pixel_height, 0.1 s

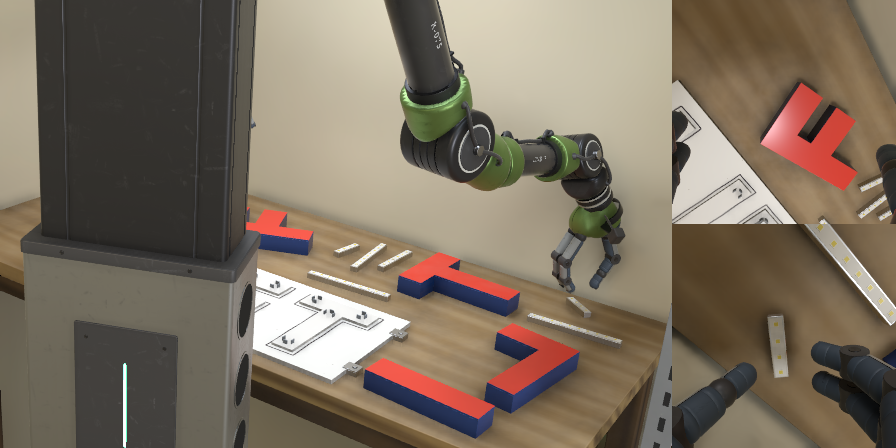R 479 740 1646, -5 100 -2, -94 -6 -34, 38, tips 0 -28 145, 12 27 147, -12 27 147. L -190 589 1898, 7 99 15, 94 -12 32, 126, tips 0 75 145, 12 -74 147, -12 -74 147. Base. Camera 796, 3 38 93, 100 -7 0

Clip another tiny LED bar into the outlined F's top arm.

R582282052500500499501t500499500i500500500m500500500 L210126207 B500500500
